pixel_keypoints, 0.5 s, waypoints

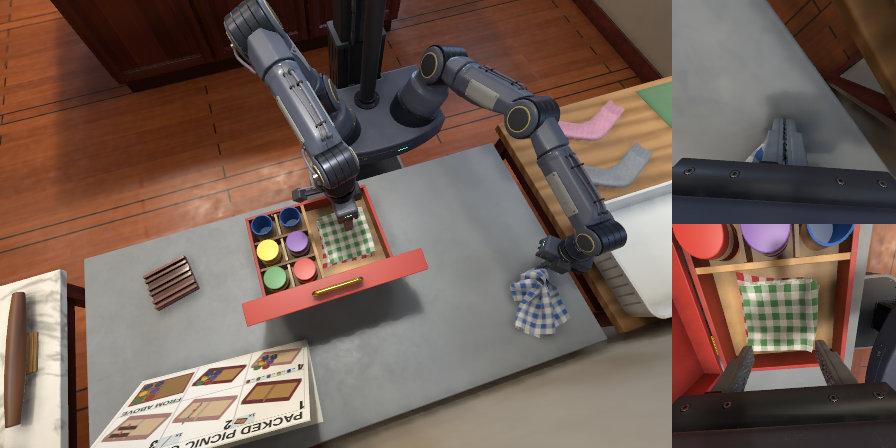R 18 -27 841, 8 36 93, -30 -88 37, 70. L 572 113 935, 2 38 93, 89 42 -19, 2. Base. Camera 1730, -2 -38 -93

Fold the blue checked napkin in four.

R504449500513505500502458500 L725522496701546496697544494 B500500500
